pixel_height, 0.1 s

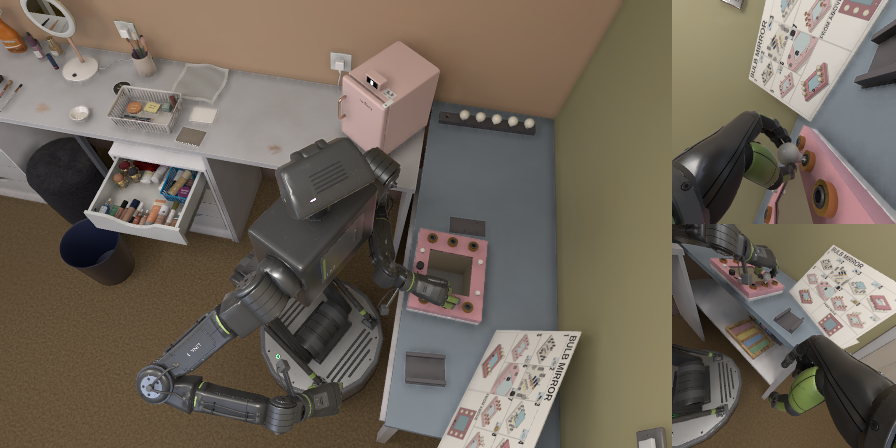R -28 1322 238, -2 96 27, 98 -4 18, 26, tips 15 18 124, 15 75 126, 6 43 74, -10 40 66, -21 39 59. L 332 1353 506, 62 76 19, -71 43 56, 29, tips 14 -26 124, 24 -69 125, 6 -71 125, -10 -43 56, -22 -42 51. Base. Camera 1441, 0 87 49, 100 0 0

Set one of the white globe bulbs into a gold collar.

R325388119500500500499t500500500i500500500m500500500r500500500l499500500 L445297086500527500485t501492498i499504499m500506497r500501500l500500500 B500500500
